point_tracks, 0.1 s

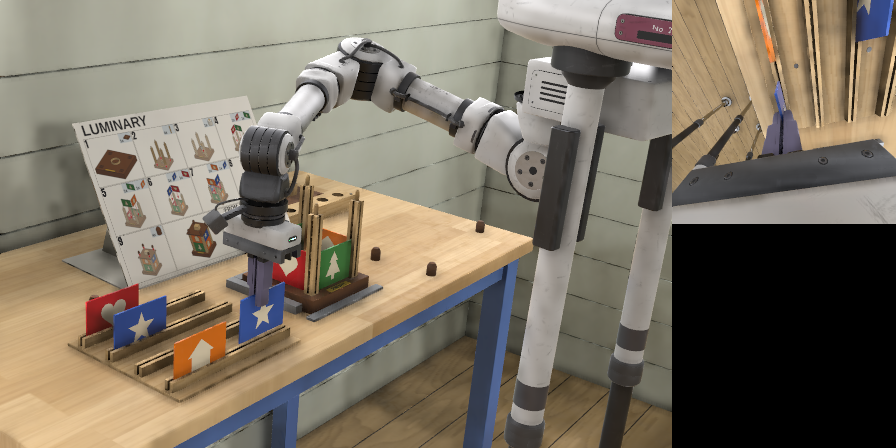R -115 108 1402, -8 94 32, -80 -25 54, 2. Base. Camera 1509, 7 -94 -33
0: (261.9, 219.2, 1.363)
1: (263.4, 297.6, 1.396)
2: (252.2, 293.3, 1.408)
base: (0.000, 0.000, 0.000)

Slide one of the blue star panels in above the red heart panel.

0: (264.1, 197.0, 1.355)
1: (265.6, 276.0, 1.389)
2: (254.3, 272.6, 1.398)
